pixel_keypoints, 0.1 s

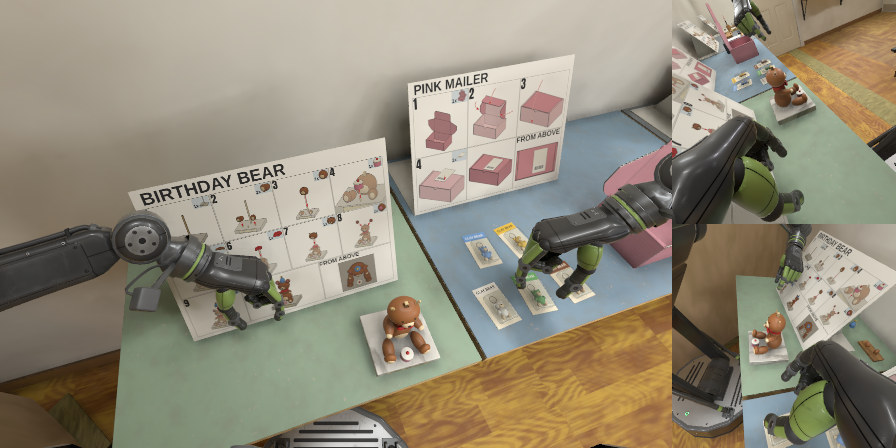R 324 97 505, -10 87 48, -97 -20 16, 28, tips 15 17 125, 15 77 125, 7 43 74, -10 41 66, -21 39 59. L -128 159 540, 15 81 56, -97 24 -9, 28, tips 15 -17 124, 15 -77 125, 6 -44 75, -10 -40 66, -21 -39 60. Base. Head 0 53. Camera 627, 0 -60 -80

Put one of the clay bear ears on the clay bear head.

R739491499721597498686585499t500500500i500501500m500500500r500500500l500500500 L399560500410645500435635500t500500500i500500500m500499500r500500500l500500501 B501496504
